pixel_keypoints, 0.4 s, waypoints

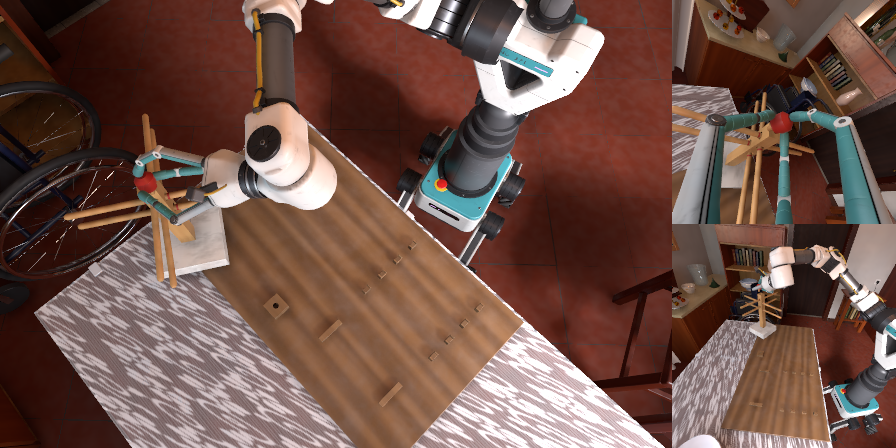R -307 -70 788, -90 -2 43, 9 -99 14, 28, tips 0 -22 199, 14 8 199, -19 12 199. Base. Camera 1083, 0 -37 -93

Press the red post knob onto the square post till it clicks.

R368416552303435527301406515t500507498i493497498m509493497 B500500500
